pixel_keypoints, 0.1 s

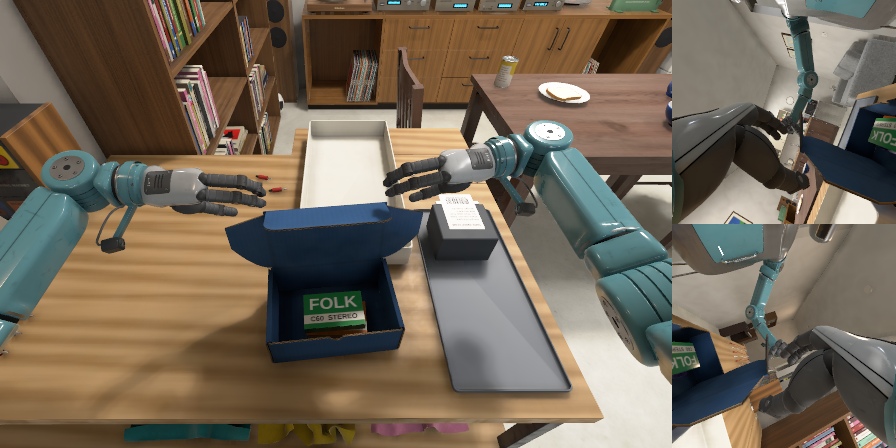R 114 -52 545, -77 32 55, -60 -10 -79, 70, tips 15 4 124, 21 89 125, 4 89 125. L -147 -30 522, 72 18 67, -69 20 69, 70, tips 15 -4 124, 21 -89 126, 5 -89 125. Base. Head 0 46. Camera 597, 0 -70 -72

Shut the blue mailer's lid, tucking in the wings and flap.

R631425502576472516547469517t500500500i500500499m501500500 L339459508399494512431484528t500500500i500500500m500500500 B500500500 E500500
